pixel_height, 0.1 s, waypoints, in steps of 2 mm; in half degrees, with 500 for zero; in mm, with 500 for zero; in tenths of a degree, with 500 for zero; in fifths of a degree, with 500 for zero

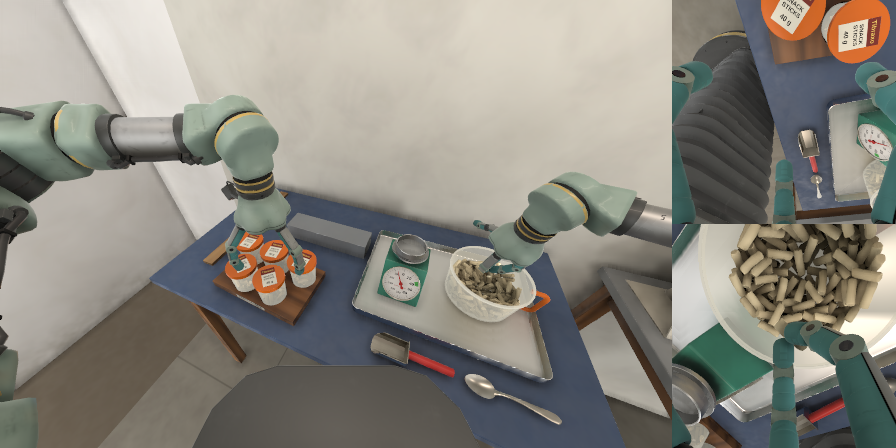R 378 438 355, 2 97 23, -4 23 -97, 74, tips 0 -117 122, 8 4 147, -8 4 147. L -127 341 310, 0 100 0, 9 0 100, 119, tips 0 68 147, 59 -33 147, -59 -34 147. Base. Head 0 40. Camera 1370, 0 65 76, 100 0 0

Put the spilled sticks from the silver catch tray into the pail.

R495270449494493501499t500500500i499500499m501500499 L272252515499499500501t500500500i500500500m500500500 B500500500 E500500
